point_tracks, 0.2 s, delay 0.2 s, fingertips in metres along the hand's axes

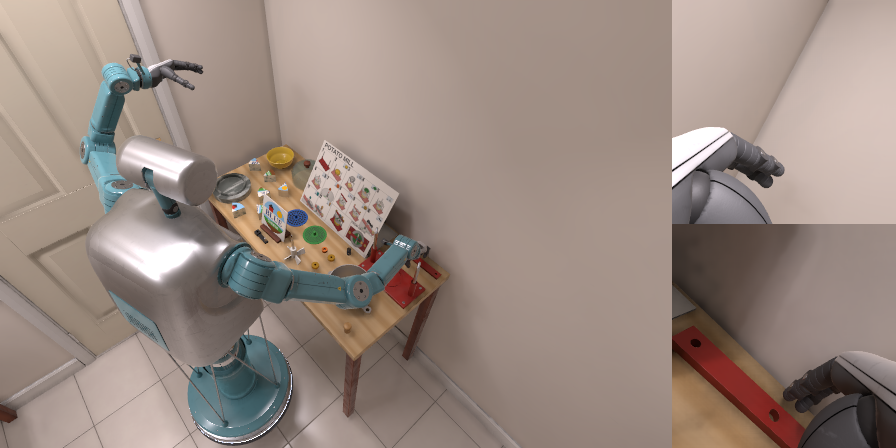R 296 145 1453, -1 66 75, 75 -49 44, 67, tips 15 23 124, 21 105 125, 4 105 125. L -454 -472 1218, 94 21 27, 2 76 -65, 96, tips 15 12 123, 21 -106 124, 4 -106 125. Base. Camera 1211, 0 -66 -75
0: (417.3, 241.2, 1.363)
1: (404.4, 266.8, 1.434)
2: (419.3, 254.6, 1.472)
3 thumb: (0.015, 0.023, 0.124)
4 index: (0.021, 0.105, 0.125)
5 middle: (0.004, 0.105, 0.125)
10: (154.2, 64.4, 1.185)
11: (189.9, 85.8, 1.180)
12: (197.9, 67.6, 1.255)
13 thumb: (0.015, 0.012, 0.123)
14 index: (0.021, -0.106, 0.124)
15 middle: (0.004, -0.106, 0.125)
base: (0.000, 0.000, 0.000)

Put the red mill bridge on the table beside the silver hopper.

0: (416.8, 242.6, 1.369)
1: (404.0, 268.0, 1.440)
2: (418.8, 256.0, 1.478)
4 index: (0.021, 0.104, 0.125)
5 middle: (0.004, 0.105, 0.126)
10: (154.2, 64.5, 1.185)
11: (189.9, 85.8, 1.180)
12: (197.9, 67.6, 1.255)
